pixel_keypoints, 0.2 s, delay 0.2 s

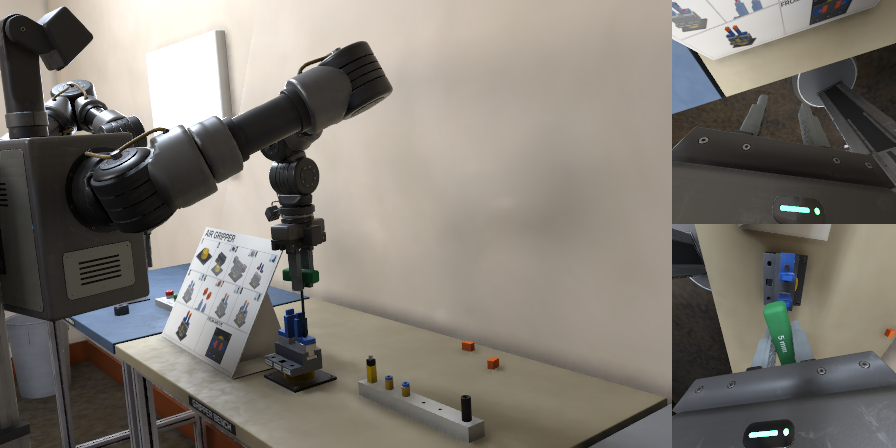R -65 115 1361, 7 99 14, 60 -15 79, 21. L -426 90 1559, 7 99 14, 9 13 -99, 44. Base. Camera 500, -7 -99 -14

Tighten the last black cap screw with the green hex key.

R459496499459588512469587487 L304479500 B500500500
